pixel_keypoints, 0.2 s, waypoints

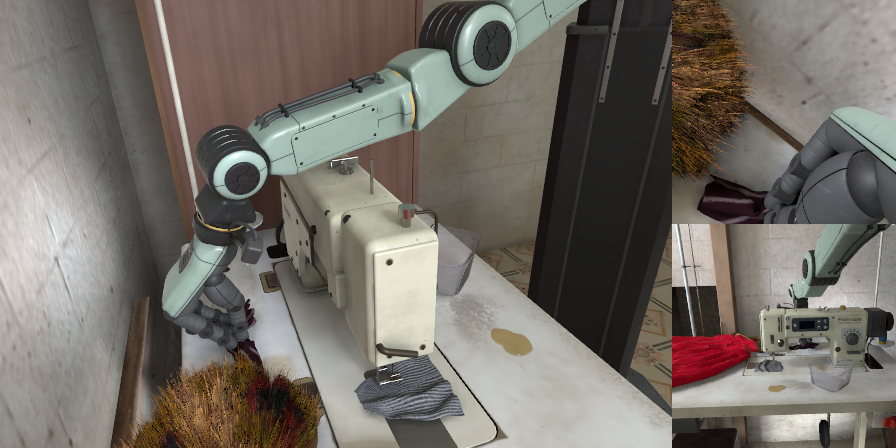R -151 158 661, 33 73 59, -91 41 1, 0, tips 19 43 150, 27 58 149, 5 59 149, -16 58 146. Camera 449, -5 -90 -44

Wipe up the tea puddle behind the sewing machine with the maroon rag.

R339572471391659468378668467t502514496i499494498m500498499r500500500
